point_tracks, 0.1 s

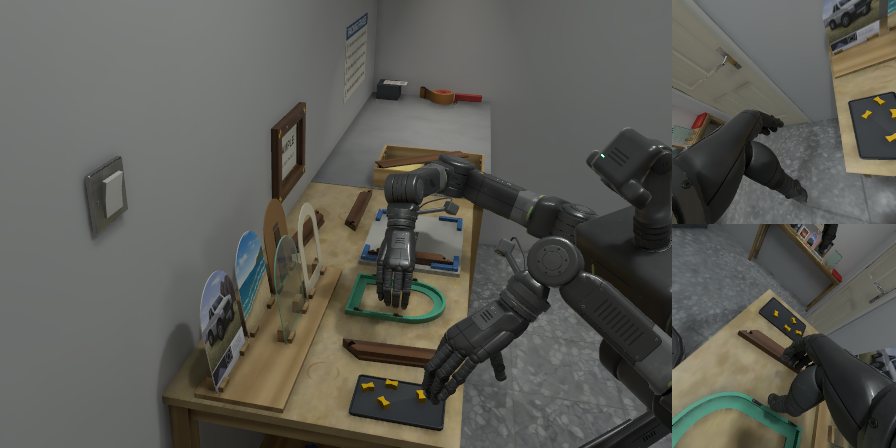R 140 148 1334, -2 90 44, -16 43 -89, 54, tips 15 12 124, 21 81 126, 4 81 125, -12 81 122, -27 84 109. L 192 232 940, -3 90 43, 96 -9 25, 96, tips 15 12 123, 21 -106 124, 4 -106 125, -13 -107 122, -28 -104 102. Base. Camera 804, 3 -90 -43
0: (405.3, 242.8, 1.282)
1: (402.6, 284.0, 1.367)
2: (400.3, 302.6, 1.302)
3: (0.015, 0.012, 0.124)
4: (0.021, 0.081, 0.126)
5: (0.004, 0.081, 0.125)
6: (-0.012, 0.081, 0.122)
7: (-0.027, 0.084, 0.109)
10: (474.3, 311.2, 0.888)
11: (499.2, 373.1, 0.955)
12: (428.1, 385.2, 0.925)
13: (0.015, 0.012, 0.123)
14: (0.021, -0.106, 0.124)
15: (0.004, -0.106, 0.125)
16: (-0.013, -0.107, 0.122)
17: (-0.028, -0.104, 0.102)
base: (0.000, 0.000, 0.000)

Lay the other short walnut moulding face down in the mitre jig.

0: (402.2, 261.7, 1.231)
1: (399.1, 303.5, 1.316)
2: (396.5, 323.7, 1.250)
10: (474.3, 311.2, 0.888)
11: (499.2, 373.2, 0.954)
12: (428.1, 385.2, 0.925)
